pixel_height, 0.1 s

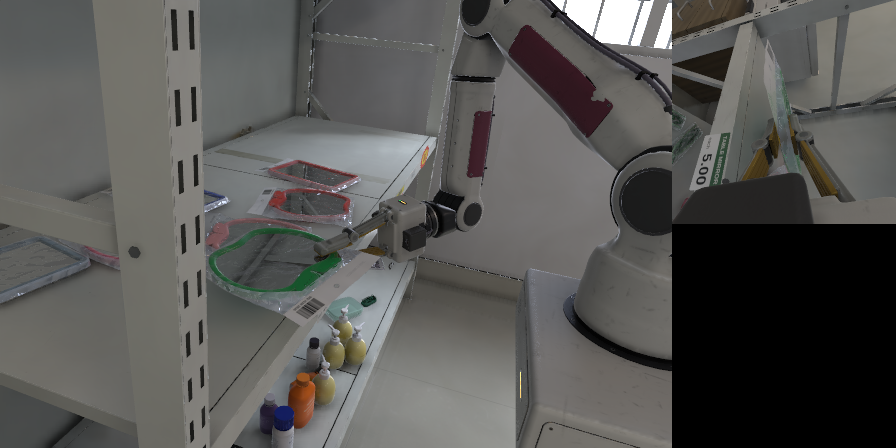R 16 349 680, -84 15 -52, -13 -99 -7, 15. Camera 430, 3 40 92, 100 -9 0

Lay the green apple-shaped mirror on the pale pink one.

R313226094503512496485
